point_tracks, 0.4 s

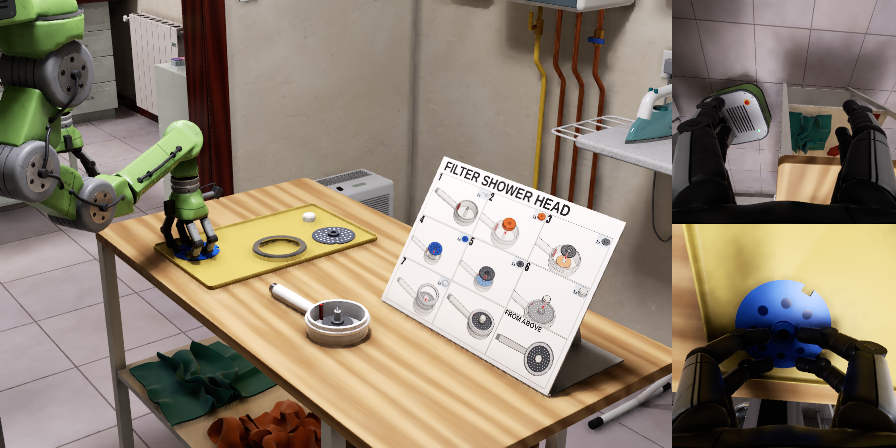R -314 65 1965, 0 93 38, 71 26 -66, 24, tips 18 -20 130, 18 20 130, -18 20 130, -18 -20 130. L -649 -93 2203, 0 93 38, 78 -24 58, 126, tips 18 74 147, 18 -74 147, -18 -74 147, -18 74 147. Base. Camera 806, 0 -93 -38
0: (185.5, 201.1, 1.919)
1: (183.1, 250.4, 1.979)
2: (195.4, 256.2, 1.950)
3: (0.018, -0.020, 0.130)
4: (0.018, 0.020, 0.130)
5: (-0.018, 0.020, 0.130)
6: (-0.018, -0.020, 0.130)
10: (60.1, 136.7, 2.158)
11: (94.1, 178.2, 2.245)
12: (36.5, 191.1, 2.161)
13: (0.018, 0.074, 0.147)
14: (0.018, -0.074, 0.147)
15: (-0.018, -0.074, 0.147)
16: (-0.018, 0.074, 0.147)
base: (0.000, 0.000, 0.000)

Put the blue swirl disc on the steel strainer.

0: (185.5, 197.3, 1.916)
1: (185.6, 248.0, 1.969)
2: (192.7, 251.3, 1.953)
3: (0.018, -0.015, 0.128)
4: (0.018, 0.014, 0.128)
5: (-0.018, 0.014, 0.128)
6: (-0.018, -0.014, 0.128)
10: (60.2, 136.7, 2.158)
11: (94.2, 178.2, 2.245)
12: (36.6, 191.1, 2.160)
